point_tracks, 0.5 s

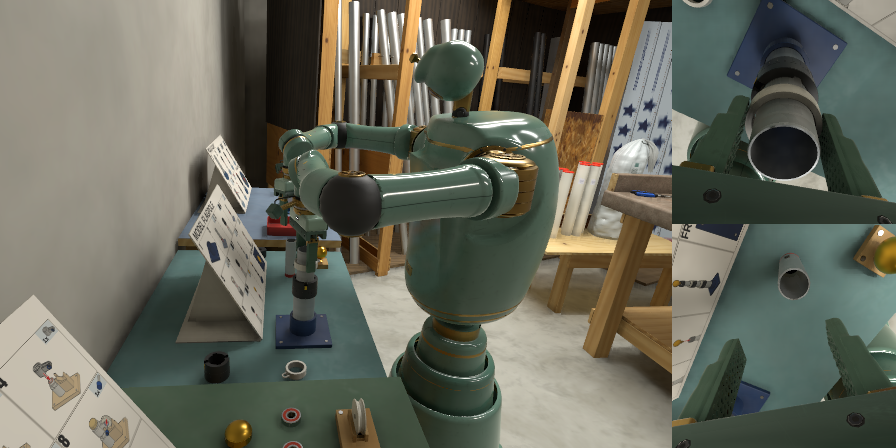R -124 -16 1159, -6 94 33, 65 -21 73, 62. L -69 85 908, -7 94 33, -42 -32 85, 52. Base. Camera 575, 7 -94 -33
0: (293.4, 177.1, 1.119)
1: (281.7, 220.4, 1.129)
2: (302.2, 214.7, 1.189)
10: (307.0, 210.3, 0.869)
11: (299.4, 254.2, 0.939)
12: (310.5, 267.0, 0.878)
base: (0.000, 0.000, 0.000)

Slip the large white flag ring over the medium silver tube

0: (293.4, 177.1, 1.119)
1: (281.8, 220.4, 1.129)
2: (302.2, 214.7, 1.189)
10: (306.6, 224.1, 0.880)
11: (299.7, 267.4, 0.946)
12: (309.2, 279.1, 0.893)
